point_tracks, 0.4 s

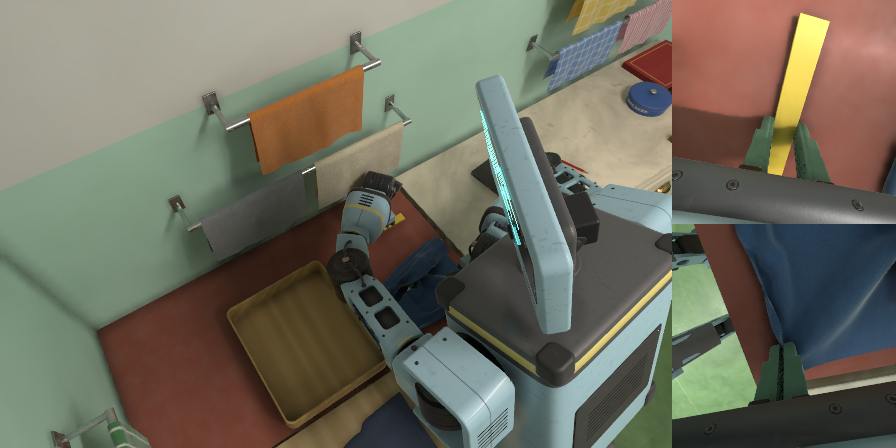R 370 182 1301, 3 56 83, -53 -69 49, 3. L 120 17 1433, 4 56 83, 54 68 -49, 23. Base. Camera 1220, -3 -55 -83
0: (480.7, 268.8, 1.202)
1: (473.7, 293.1, 1.296)
2: (468.1, 286.8, 1.307)
10: (376.2, 204.8, 1.334)
11: (379.1, 233.5, 1.422)
12: (370.8, 223.7, 1.444)
base: (0.000, 0.000, 0.000)

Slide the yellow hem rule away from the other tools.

0: (481.6, 266.9, 1.193)
1: (477.4, 294.8, 1.282)
2: (466.0, 282.0, 1.304)
10: (375.9, 204.0, 1.326)
11: (380.5, 234.5, 1.411)
12: (368.9, 221.0, 1.439)
base: (0.000, 0.000, -0.001)
